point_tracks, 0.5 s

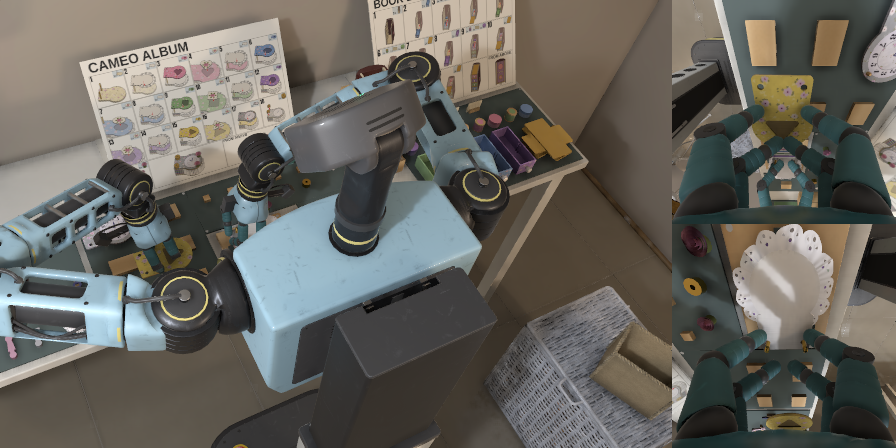R -193 21 1383, -28 62 73, 45 76 -48, 37, tips 19 -25 131, 19 28 132, -19 12 127, -19 -11 127. L -324 50 1296, 7 51 85, -45 -75 49, 37, tips 19 25 131, 19 -29 132, -19 -8 127, -19 6 127. Base. Camera 1204, 12 -59 -80
0: (249.8, 194.3, 1.295)
1: (233.2, 222.7, 1.396)
2: (244.1, 244.5, 1.369)
3: (0.019, -0.025, 0.131)
4: (0.019, 0.028, 0.132)
5: (-0.019, 0.012, 0.127)
6: (-0.019, -0.011, 0.127)
10: (142.7, 216.5, 1.194)
11: (157.5, 238.3, 1.310)
12: (167.6, 261.7, 1.282)
13: (0.019, 0.025, 0.131)
14: (0.019, -0.029, 0.132)
15: (-0.019, -0.008, 0.127)
16: (-0.019, 0.006, 0.127)
base: (0.000, 0.000, 0.000)

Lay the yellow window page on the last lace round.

0: (249.8, 194.3, 1.295)
1: (226.3, 208.8, 1.414)
2: (251.4, 259.2, 1.351)
3: (0.019, -0.066, 0.131)
4: (0.019, 0.063, 0.132)
5: (-0.019, 0.065, 0.131)
6: (-0.019, -0.065, 0.131)
10: (142.8, 216.4, 1.194)
11: (158.8, 241.3, 1.306)
12: (166.3, 258.5, 1.286)
13: (0.018, 0.012, 0.127)
14: (0.019, -0.007, 0.127)
15: (-0.019, -0.005, 0.126)
16: (-0.019, 0.005, 0.126)
